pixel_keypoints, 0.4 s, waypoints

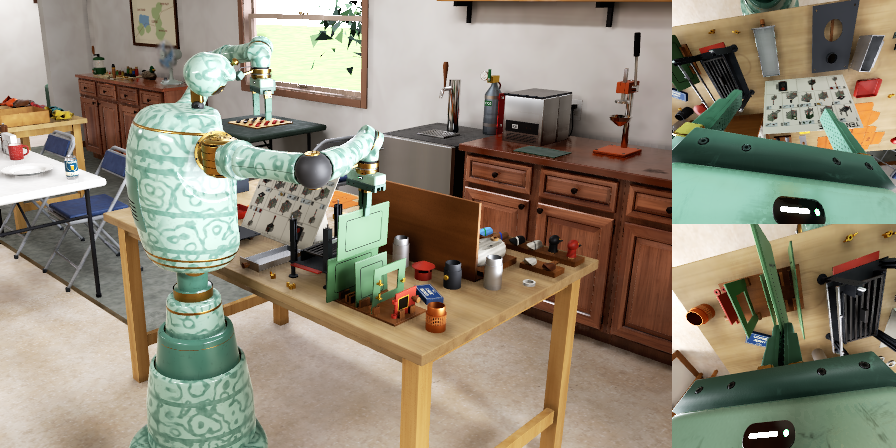R 82 -36 2027, -4 94 34, -71 -26 65, 4. L -248 -369 2347, 0 95 31, -41 -28 87, 110. Base. Camera 872, 0 -95 -31

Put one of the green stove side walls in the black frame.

R519373511519432513516431510 L425281500420331500432339500 B500500500
